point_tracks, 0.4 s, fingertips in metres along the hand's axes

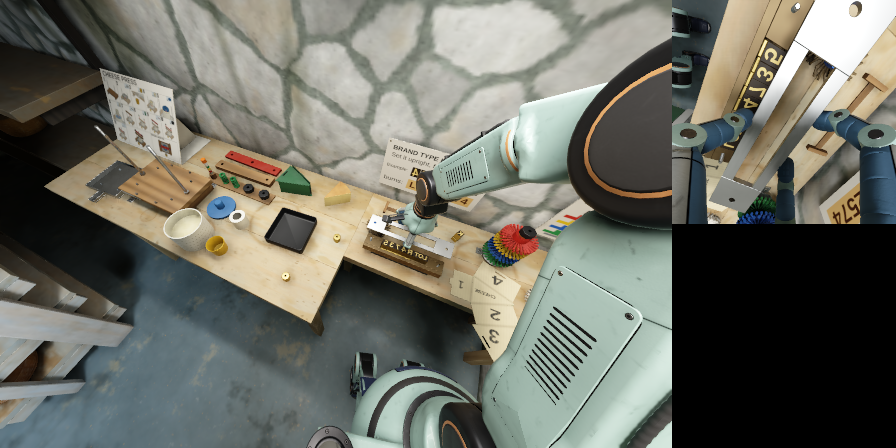R 230 25 693, 6 41 91, 42 -84 35, 60, tips 0 -41 147, 33 19 146, -30 20 146. Base. Camera 717, 0 -54 -84
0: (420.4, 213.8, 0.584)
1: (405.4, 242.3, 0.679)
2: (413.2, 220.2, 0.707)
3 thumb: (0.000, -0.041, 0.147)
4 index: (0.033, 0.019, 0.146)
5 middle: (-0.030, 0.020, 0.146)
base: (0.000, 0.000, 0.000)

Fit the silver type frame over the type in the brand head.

0: (416.3, 230.9, 0.591)
1: (403.0, 254.0, 0.690)
2: (409.4, 235.7, 0.712)
3 thumb: (0.000, -0.022, 0.142)
4 index: (0.031, 0.008, 0.144)
5 middle: (-0.027, 0.006, 0.143)
